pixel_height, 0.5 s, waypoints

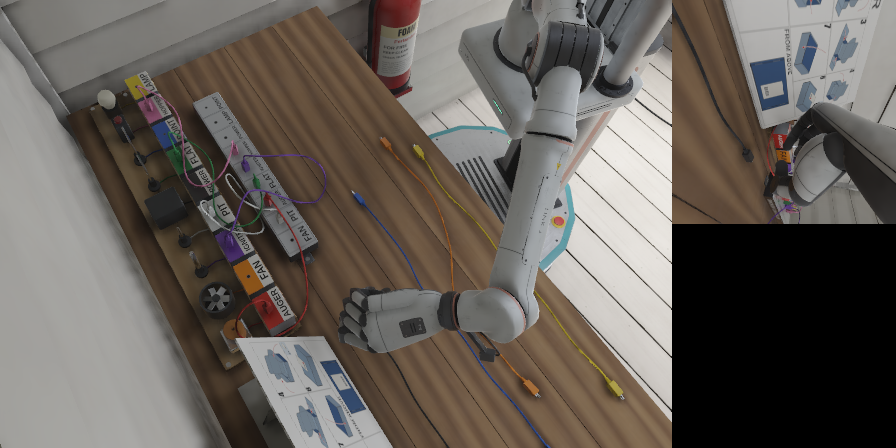R 39 1042 366, -47 65 60, -83 -10 -55, 9, tips 25 45 155, 25 89 157, 9 62 105, -14 57 94, -30 55 85. Base. Camera 1119, 0 89 46, 100 0 0

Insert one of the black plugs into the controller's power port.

R364317047500502500499t500500500i500500500m500500500r500500500l500500500 B500500500
